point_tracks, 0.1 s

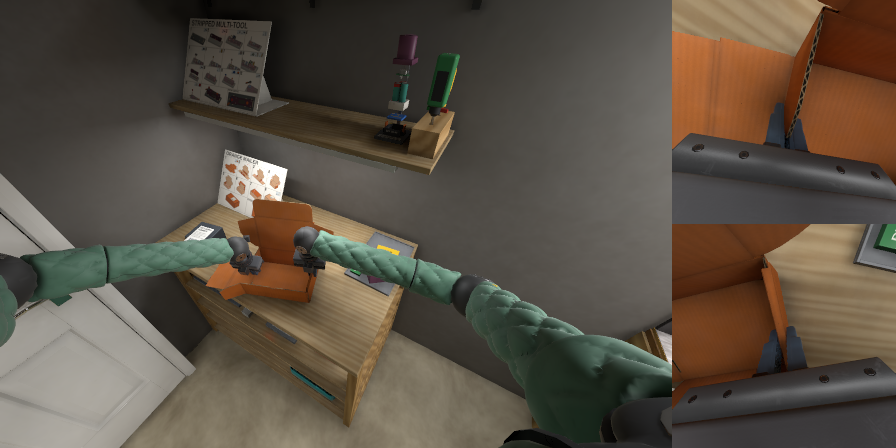R -90 188 962, 1 65 76, 99 10 -10, 9. L -335 198 1035, 4 53 84, 99 11 -12, 3. Base. Camera 852, 0 -75 -66
0: (308.7, 254.5, 0.871)
1: (307.9, 271.5, 0.963)
2: (315.3, 272.3, 0.960)
10: (243.8, 258.8, 0.934)
11: (256.6, 271.2, 1.034)
12: (251.4, 270.4, 1.036)
base: (0.000, 0.000, 0.000)

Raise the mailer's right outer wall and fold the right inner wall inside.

0: (308.8, 254.7, 0.870)
1: (307.3, 271.4, 0.963)
2: (316.2, 272.4, 0.960)
10: (244.4, 260.8, 0.939)
11: (258.9, 273.4, 1.037)
12: (249.9, 272.1, 1.042)
